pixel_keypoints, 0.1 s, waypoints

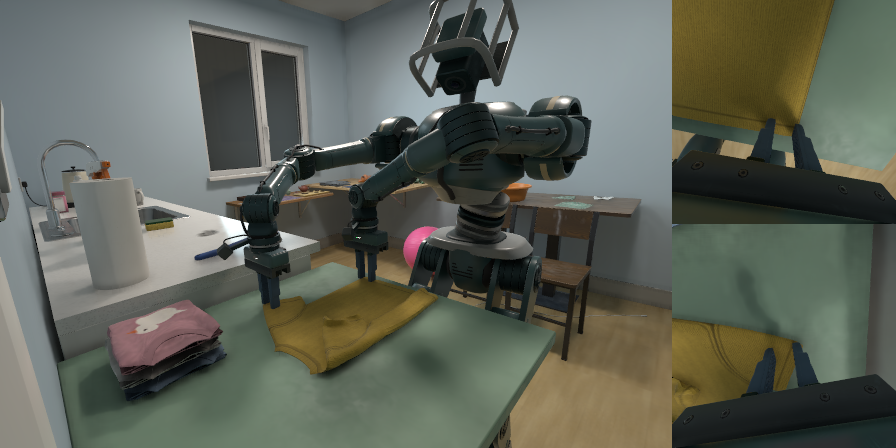R -147 170 729, 5 97 23, -70 -13 71, 25. L 80 133 851, 5 97 23, -70 -13 70, 25. Base. Camera 1182, -5 -97 -23

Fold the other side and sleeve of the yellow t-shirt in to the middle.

R429538501440618501429610501 L527509502523572501536578501 B500500500
